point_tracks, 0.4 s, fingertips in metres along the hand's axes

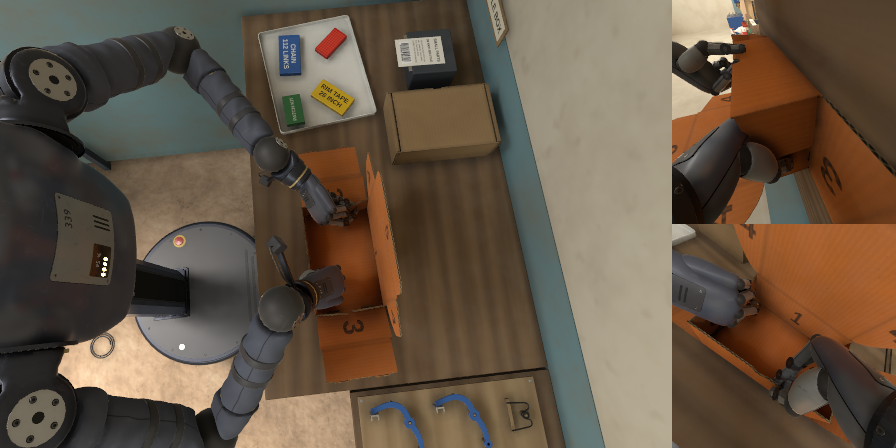R -42 112 837, -25 8 96, 94 -23 26, 0, tips 17 29 123, 22 41 122, 6 41 122, -10 43 56, -22 42 51. L 34 -32 896, 85 4 53, -10 -97 24, 0, tips 13 -38 125, 25 -53 126, 6 -52 124, -10 -43 56, -22 -41 51. Base. Camera 902, 0 -23 -97
0: (328.9, 278.2, 0.721)
1: (311.2, 276.0, 0.834)
2: (320.0, 273.6, 0.839)
3 thumb: (0.017, 0.029, 0.123)
4 index: (0.022, 0.041, 0.122)
5 middle: (0.006, 0.041, 0.122)
6 ring: (-0.010, 0.043, 0.056)
7 little: (-0.022, 0.042, 0.051)
10: (303.4, 205.9, 0.832)
11: (349.3, 204.9, 0.898)
12: (350.2, 213.2, 0.894)
13 thumb: (0.013, -0.038, 0.125)
14 index: (0.025, -0.053, 0.126)
15 middle: (0.006, -0.052, 0.124)
16 ring: (-0.010, -0.043, 0.056)
17 little: (-0.022, -0.041, 0.051)
base: (0.000, 0.000, 0.000)

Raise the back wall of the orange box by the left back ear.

0: (330.0, 278.9, 0.683)
1: (311.2, 277.1, 0.796)
2: (321.6, 273.8, 0.802)
3 thumb: (0.018, 0.025, 0.124)
4 index: (0.022, 0.045, 0.123)
5 middle: (0.007, 0.045, 0.122)
6 ring: (-0.010, 0.042, 0.056)
7 little: (-0.021, 0.041, 0.052)
10: (301.9, 205.7, 0.843)
11: (347.5, 202.8, 0.908)
12: (348.8, 211.0, 0.903)
13 thumb: (0.018, -0.050, 0.121)
14 index: (0.023, -0.046, 0.124)
15 middle: (0.006, -0.052, 0.125)
